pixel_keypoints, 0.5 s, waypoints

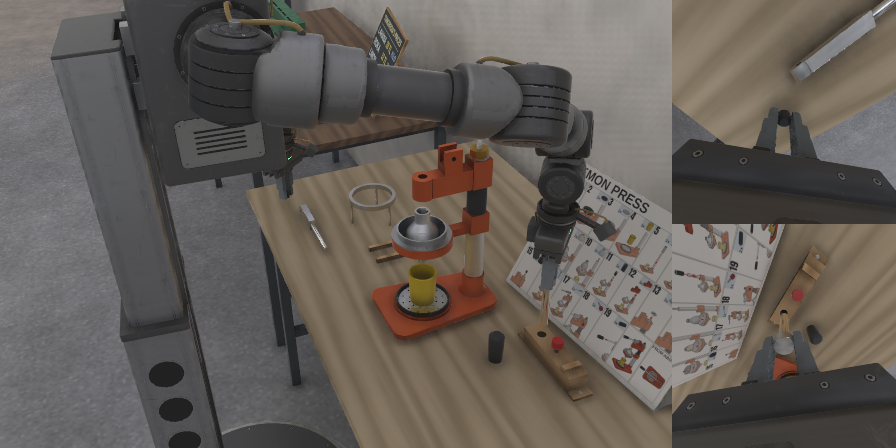R 383 96 1276, 6 83 55, -44 52 -73, 25. L -130 -82 1847, 6 84 54, -53 49 -69, 17. Base. Camera 973, -6 -84 -54

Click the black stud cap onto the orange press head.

R718492499712570492710579506 L485360414487430419489425415 B500500500
